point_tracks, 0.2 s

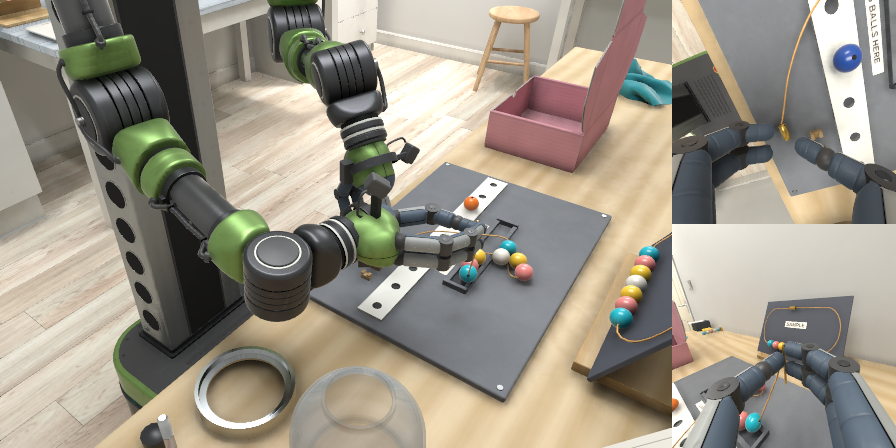R 159 10 648, 100 -2 2, 3 59 -81, 0, tips 0 -7 146, 12 8 147, -12 7 147. L 45 15 814, 1 81 59, 48 51 -71, 19, tips 0 19 130, 12 -17 131, -12 -17 130. Base. Camera 523, 0 -81 -59
0: (367.6, 233.5, 0.646)
1: (466.7, 226.2, 0.656)
2: (470.5, 236.4, 0.640)
3: (0.000, -0.007, 0.146)
4: (0.012, 0.008, 0.147)
5: (-0.012, 0.007, 0.147)
10: (367.7, 162.4, 0.743)
11: (372.2, 239.8, 0.800)
12: (358.7, 226.0, 0.828)
13: (0.000, 0.019, 0.130)
14: (0.012, -0.017, 0.131)
15: (-0.012, -0.017, 0.130)
base: (0.000, 0.000, 0.000)

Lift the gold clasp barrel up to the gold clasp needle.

0: (367.4, 233.5, 0.646)
1: (466.5, 226.3, 0.657)
2: (470.3, 236.4, 0.640)
3: (0.000, 0.002, 0.141)
4: (0.012, 0.002, 0.144)
5: (-0.012, 0.000, 0.143)
10: (366.9, 172.0, 0.753)
11: (370.3, 246.9, 0.811)
12: (359.0, 234.7, 0.836)
13: (0.000, 0.016, 0.129)
14: (0.012, -0.015, 0.130)
15: (-0.012, -0.015, 0.130)
